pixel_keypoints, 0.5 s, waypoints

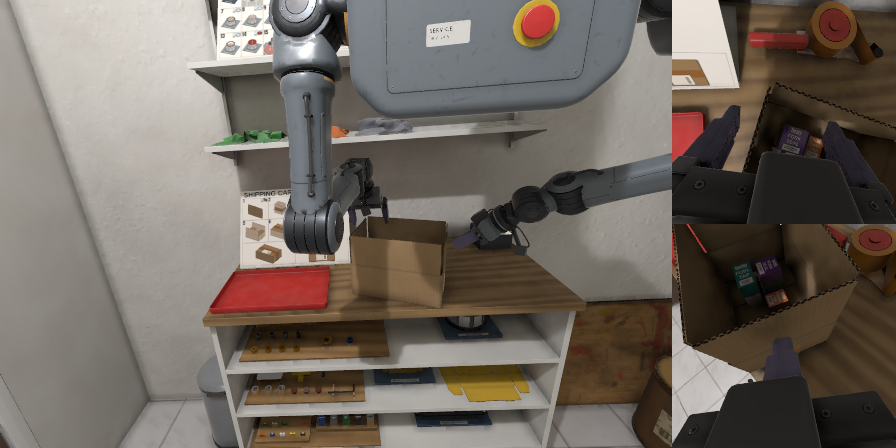R 344 55 896, -55 49 68, 59 -35 73, 0. L 111 -17 1038, 24 64 73, 96 -5 -27, 94. Base. Camera 545, -7 -94 -34

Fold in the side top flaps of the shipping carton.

R659498507619531502623526509 L527460505550498505516499505 B500500500
